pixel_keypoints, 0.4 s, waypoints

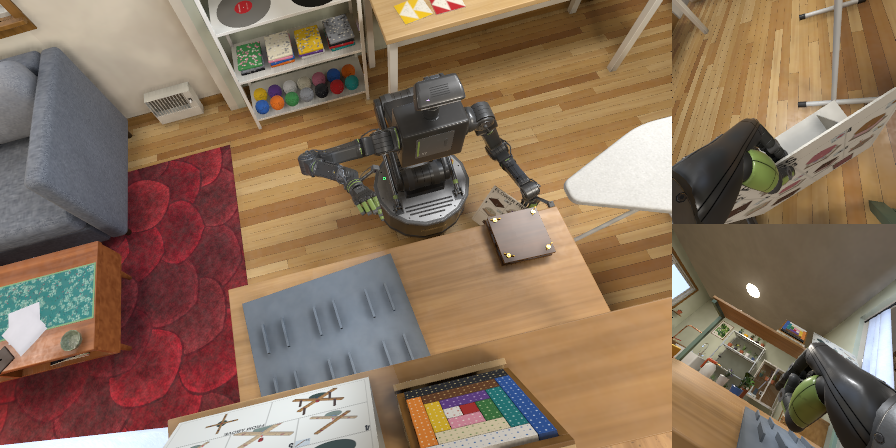R 152 -21 1358, 48 87 -7, 2 -10 -100, 0, tips 21 44 80, 17 48 125, 6 44 74, -10 40 67, -22 38 60. L 938 -52 1966, -4 71 71, -73 46 -51, 0, tips 14 -35 124, 18 -48 124, 4 -48 124, -13 -47 122, -28 -48 109. Base. Camera 2226, -14 -40 -91

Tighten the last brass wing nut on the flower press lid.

R526444500543490500544489500t500500499i500499500m500499500r500500500l500500500 L699455499688484499690481499t501478491i502515493m501504498r500501499l500500501 B490450539
